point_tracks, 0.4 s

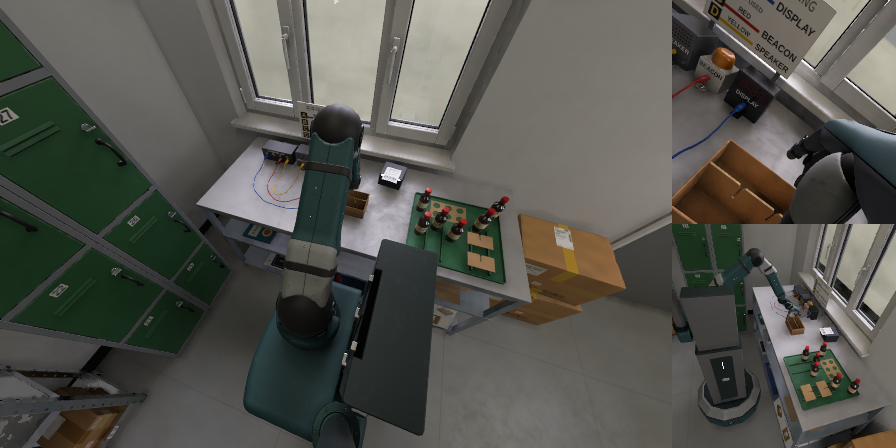R 59 -150 1014, -7 50 86, 35 -80 49, 71, tips 15 -11 123, 16 106 124, 6 44 79. Base. Head -72 54. Camera 1606, 0 -58 -81
0: (351.5, 171.4, 0.910)
1: (344.7, 197.3, 0.991)
2: (351.1, 182.7, 1.036)
3: (0.015, -0.011, 0.123)
4: (0.016, 0.106, 0.124)
5: (0.006, 0.044, 0.079)
base: (0.000, 0.000, 0.000)
head: (-1.248, 0.949)

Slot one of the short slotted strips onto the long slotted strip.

0: (351.7, 171.2, 0.900)
1: (345.5, 195.9, 0.986)
2: (350.7, 184.0, 1.021)
3: (0.015, 0.002, 0.125)
4: (0.015, 0.094, 0.126)
5: (0.007, 0.044, 0.075)
